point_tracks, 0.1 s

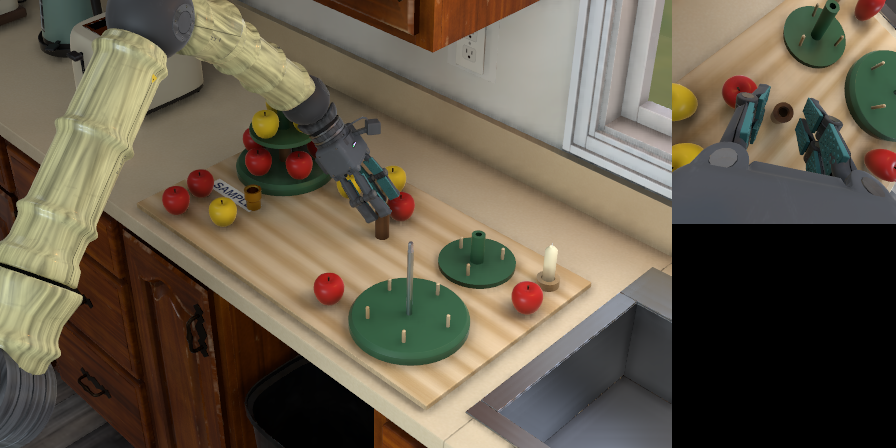R 77 -41 1944, 57 75 33, -30 56 -77, 46. Camera 2112, -2 -81 -59
0: (340.0, 148.4, 1.905)
1: (383.0, 190.5, 1.970)
2: (373.0, 210.6, 1.919)

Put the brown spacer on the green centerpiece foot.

0: (345.2, 159.4, 1.914)
1: (387.4, 200.9, 1.980)
2: (377.5, 221.4, 1.929)
